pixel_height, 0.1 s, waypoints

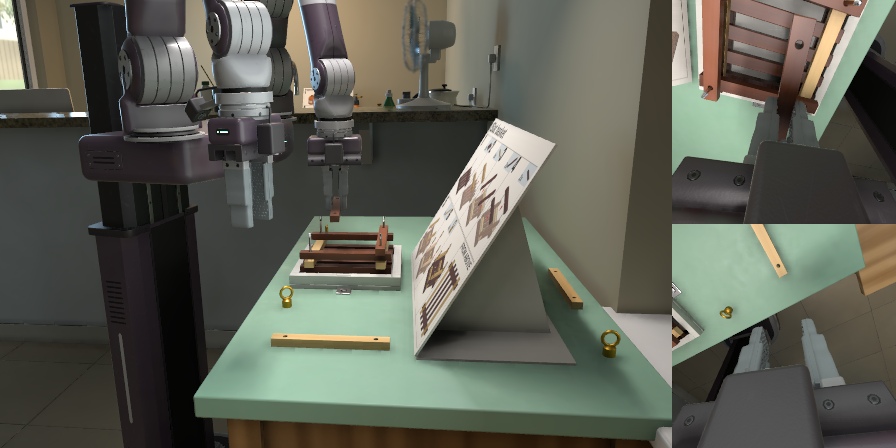R -112 162 700, 1 100 -1, -42 0 -91, 36. L -5 218 1015, 0 100 2, -100 0 4, 15. Base. Camera 338, -1 25 97, 100 2 0

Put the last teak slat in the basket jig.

R251213176500499500500 L322205120499511501485 B501500501
